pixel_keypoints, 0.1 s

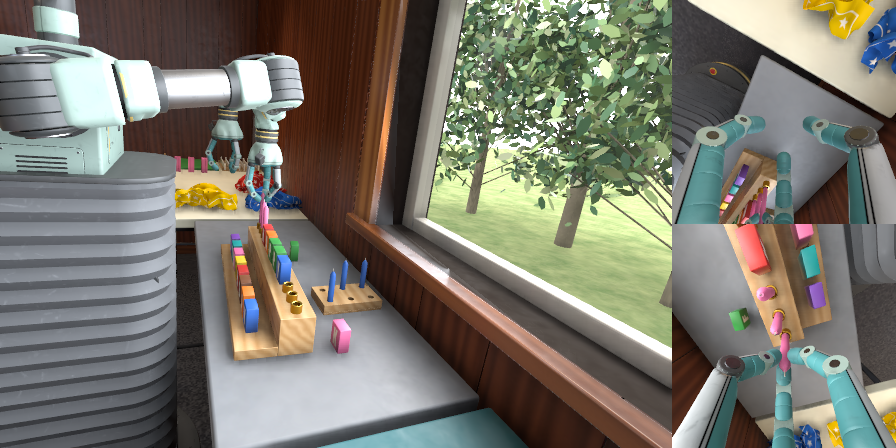R -200 -75 1059, -11 95 29, -86 -23 45, 8, tips 0 -11 146, 11 7 146, -10 6 146. L -355 -186 1246, -11 95 29, 20 -26 94, 49, tips 0 33 146, 28 -17 147, -28 -17 147. Base. Camera 427, 11 -95 -29

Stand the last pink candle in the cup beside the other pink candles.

R429400503429466505424463501t500507497i490495495m509495495 L392357500396412504384415496t500500500i500500500m500500500 B500500500
